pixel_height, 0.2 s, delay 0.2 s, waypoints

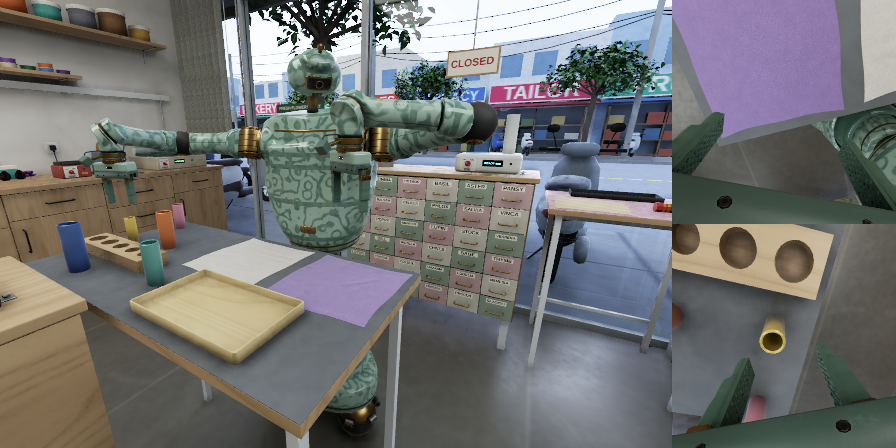R -701 204 1002, -1 100 1, -99 -1 10, 60. L 30 162 745, -1 100 0, -50 -1 86, 110. Base. Camera 346, 0 28 96, 100 1 0

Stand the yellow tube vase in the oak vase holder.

R120199141499500500497 L348201183 B500500500
